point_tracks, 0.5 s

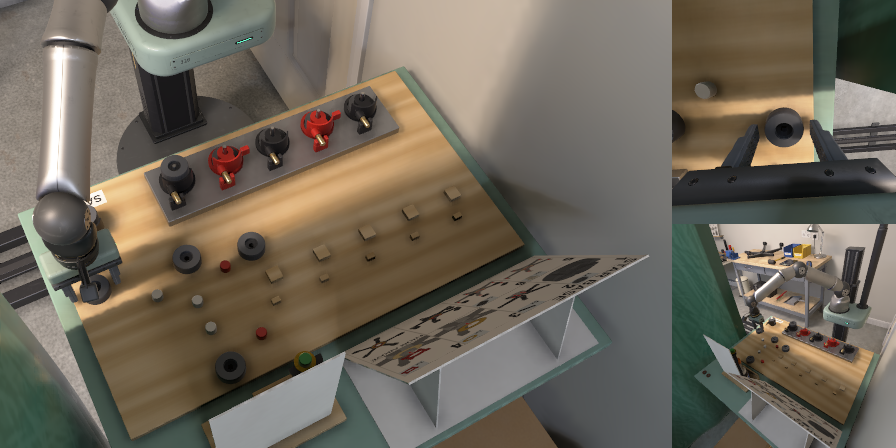R -408 103 1250, -8 50 86, -87 38 -30, 64. Camera 1988, 7 -50 -86
0: (77.1, 251.1, 1.147)
1: (116.7, 274.3, 1.263)
2: (68.5, 294.7, 1.238)

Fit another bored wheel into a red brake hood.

0: (76.7, 249.5, 1.143)
1: (108.5, 276.3, 1.254)
2: (76.3, 289.8, 1.238)
